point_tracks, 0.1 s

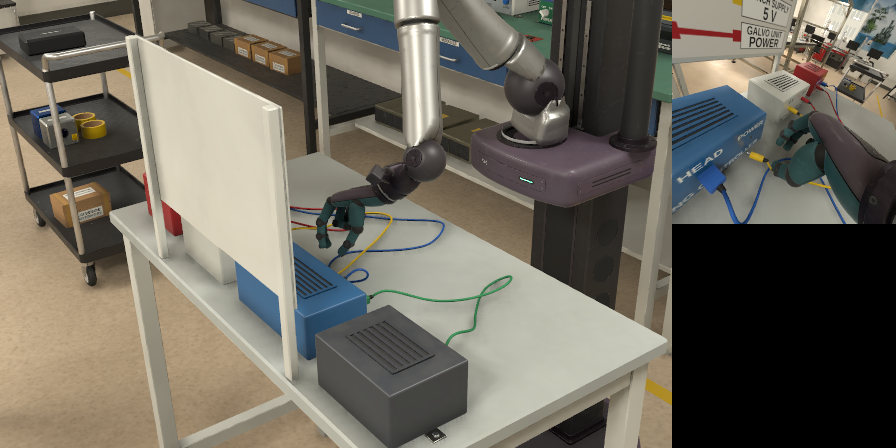R -3 39 1621, -29 93 24, -78 -37 50, 23, tips 15 28 124, 24 66 126, 6 66 125, -10 40 66, -22 39 59. Base. Camera 825, -5 -89 -45
0: (352.4, 183.2, 1.593)
1: (342.4, 248.5, 1.611)
2: (324.2, 239.5, 1.632)
3: (0.015, 0.028, 0.124)
4: (0.024, 0.066, 0.126)
5: (0.006, 0.066, 0.125)
6: (-0.010, 0.040, 0.066)
7: (-0.022, 0.039, 0.059)
base: (0.000, 0.000, 0.000)

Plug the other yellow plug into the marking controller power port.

0: (339.8, 189.0, 1.581)
1: (337.7, 254.2, 1.609)
2: (319.6, 246.3, 1.631)
4: (0.023, 0.066, 0.125)
5: (0.006, 0.065, 0.126)
6: (-0.010, 0.040, 0.065)
7: (-0.021, 0.039, 0.059)
